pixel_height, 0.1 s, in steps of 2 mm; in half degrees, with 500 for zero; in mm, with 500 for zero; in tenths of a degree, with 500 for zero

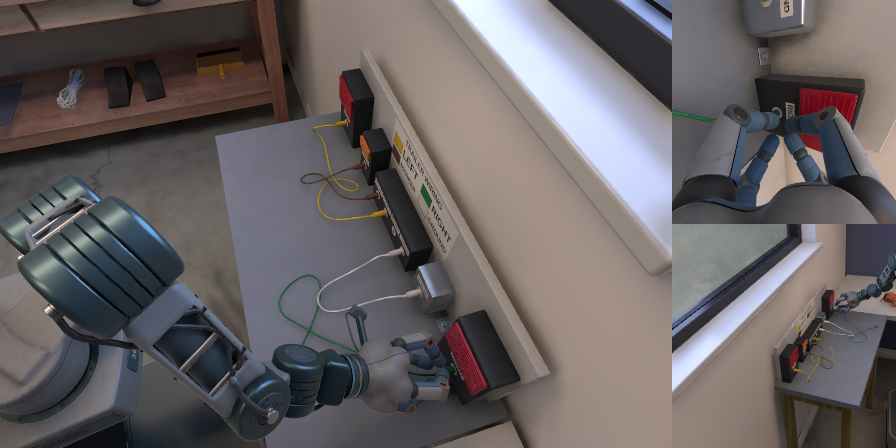R 166 670 143, 84 52 15, 49 -60 -63, 16, tips 0 -22 156, 16 0 154, 0 13 153, -22 0 156. Base. Camera 1556, 0 84 54, 100 0 0

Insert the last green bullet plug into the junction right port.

R418366450500521502511t500499501i506500503m500510503r498500501 B500500500
